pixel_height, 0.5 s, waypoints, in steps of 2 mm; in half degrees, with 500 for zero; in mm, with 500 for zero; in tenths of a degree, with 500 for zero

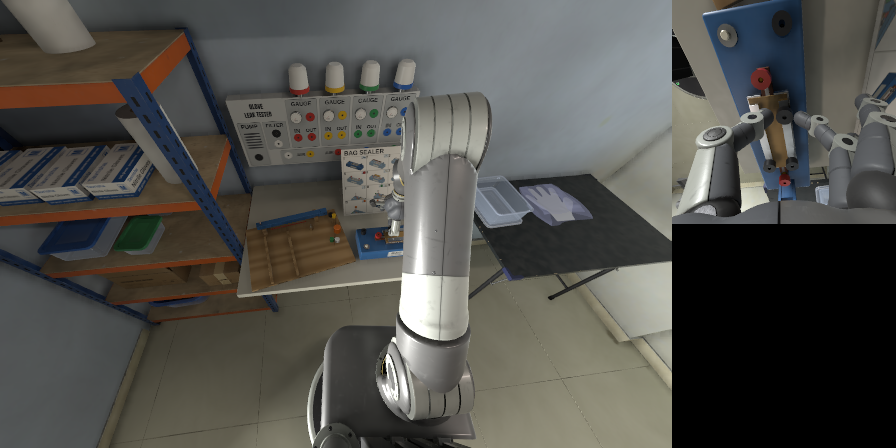R 222 733 557, 0 100 0, 8 0 100, 27, tips 0 -26 175, 30 100 174, 0 24 177, -30 105 173. Base. Camera 1683, 0 79 61, 100 0 0

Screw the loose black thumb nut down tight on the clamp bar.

R390226475499375500502t500499500i500523484m500502500r500515489 B500500500
